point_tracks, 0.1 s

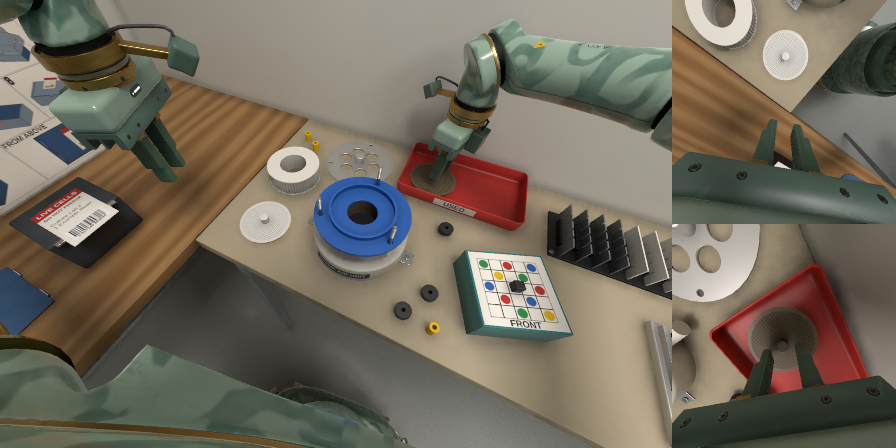R 220 -114 524, -1 56 83, 70 -59 41, 30. L -235 -82 350, 0 56 83, -3 83 -56, 20. Base. Head 17 56. Camera 406, 0 -56 -83
0: (464.5, 117.2, 0.424)
1: (432.8, 175.1, 0.513)
2: (445.3, 163.2, 0.534)
10: (102.2, 75.7, 0.251)
11: (162.7, 175.4, 0.339)
12: (174.2, 155.6, 0.361)
base: (0.000, 0.000, 0.000)
head: (0.302, 0.972)

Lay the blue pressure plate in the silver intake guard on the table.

0: (492.9, 107.3, 0.389)
1: (453.5, 171.3, 0.478)
2: (466.1, 158.7, 0.499)
10: (146.3, 83.5, 0.245)
11: (196.2, 182.8, 0.333)
12: (205.9, 162.2, 0.356)
